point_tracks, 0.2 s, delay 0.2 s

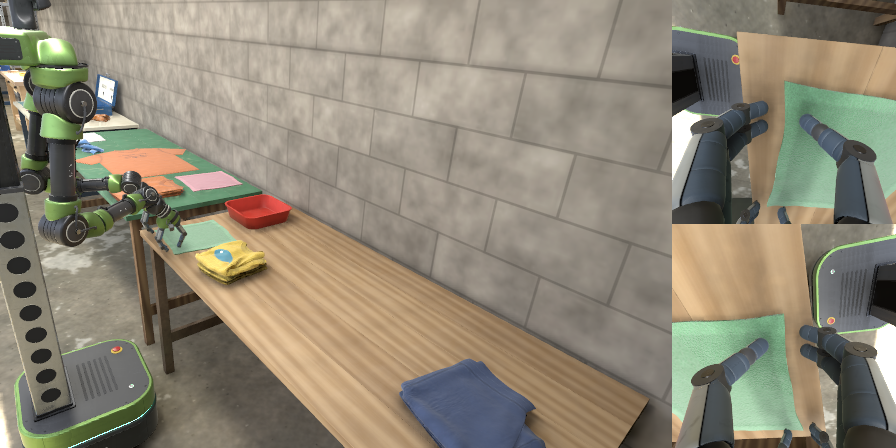R -665 88 1753, -3 90 43, -84 21 -50, 34, tips 0 -26 145, 12 25 147, -12 25 146. L -788 16 1901, -3 91 42, 77 -25 59, 34, tips 0 26 145, 12 -26 147, -12 -25 147. Base. Camera 850, 7 -92 -39
0: (167.3, 217.8, 1.702)
1: (178.2, 243.0, 1.767)
2: (164.4, 246.2, 1.740)
3: (0.000, -0.026, 0.145)
4: (0.012, 0.025, 0.147)
5: (-0.012, 0.025, 0.146)
10: (151.8, 201.4, 1.850)
11: (162.2, 225.1, 1.917)
12: (149.7, 228.3, 1.885)
13: (0.000, 0.026, 0.145)
14: (0.012, -0.026, 0.147)
15: (-0.012, -0.025, 0.147)
base: (0.000, 0.000, 0.000)

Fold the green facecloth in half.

0: (167.2, 218.8, 1.710)
1: (178.2, 243.8, 1.776)
2: (164.7, 247.1, 1.748)
10: (152.4, 202.7, 1.857)
11: (162.7, 226.3, 1.923)
12: (150.3, 229.4, 1.892)
13: (0.000, 0.026, 0.146)
14: (0.012, -0.025, 0.147)
